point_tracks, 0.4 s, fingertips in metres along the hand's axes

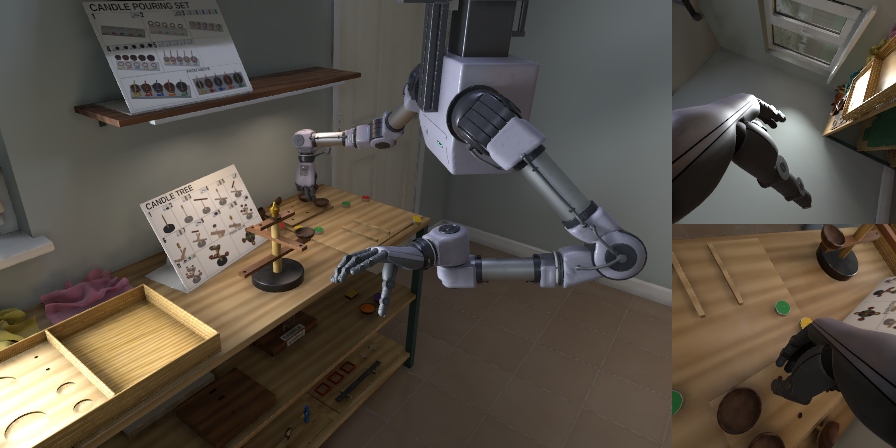R -90 -118 1935, 13 65 75, -15 76 -63, 18, tips 15 30 124, 22 63 125, 5 63 125, -11 40 66, -27 37 59. L 48 137 952, -53 80 -26, 77 59 23, 96, tips 15 12 123, 26 -105 124, 5 -106 125, -16 -106 122, -40 -102 103. Base. Camera 851, 1 -90 -44
0: (307.3, 171.3, 1.845)
1: (313.3, 189.8, 1.947)
2: (311.6, 196.7, 1.923)
3 thumb: (0.015, 0.030, 0.124)
4 index: (0.022, 0.063, 0.125)
5 middle: (0.005, 0.063, 0.125)
6 ring: (-0.011, 0.040, 0.066)
7 little: (-0.027, 0.037, 0.059)
10: (390.6, 242.9, 0.984)
11: (381.8, 309.1, 0.966)
12: (336.7, 276.0, 0.939)
13 thumb: (0.015, 0.012, 0.123)
14 index: (0.026, -0.105, 0.124)
15 middle: (0.005, -0.106, 0.125)
16 ring: (-0.016, -0.106, 0.122)
17 little: (-0.040, -0.102, 0.103)
base: (0.000, 0.000, 0.000)

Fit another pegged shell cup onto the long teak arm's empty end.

0: (308.9, 173.9, 1.867)
1: (314.4, 191.6, 1.971)
2: (313.0, 198.6, 1.947)
5 middle: (0.005, 0.064, 0.125)
6 ring: (-0.012, 0.041, 0.065)
10: (390.6, 242.9, 0.984)
11: (381.9, 309.1, 0.966)
12: (336.8, 276.1, 0.939)
